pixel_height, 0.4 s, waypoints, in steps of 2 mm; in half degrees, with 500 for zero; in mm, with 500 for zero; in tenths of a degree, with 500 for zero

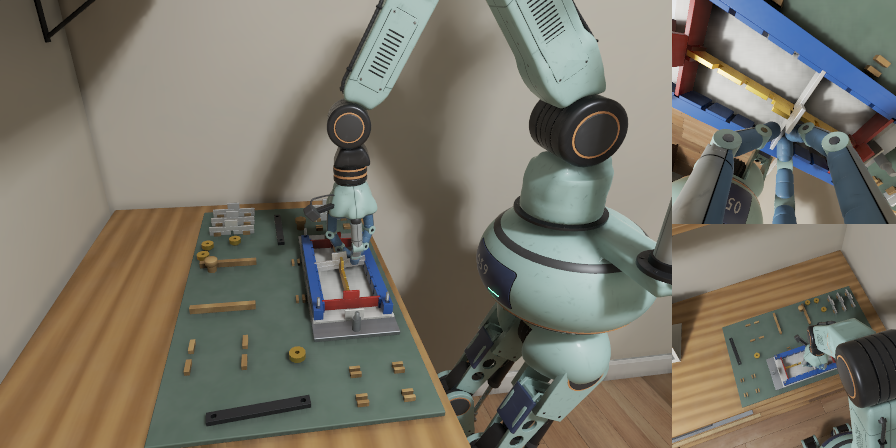R 41 440 713, 7 100 -4, -16 5 99, 6, tips 0 -13 146, 8 6 146, -8 6 145. Base. Camera 1353, 1 47 88, 100 -2 0

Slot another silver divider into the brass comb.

R352231467504526498509t500497500i506502500m495502501 B500500500
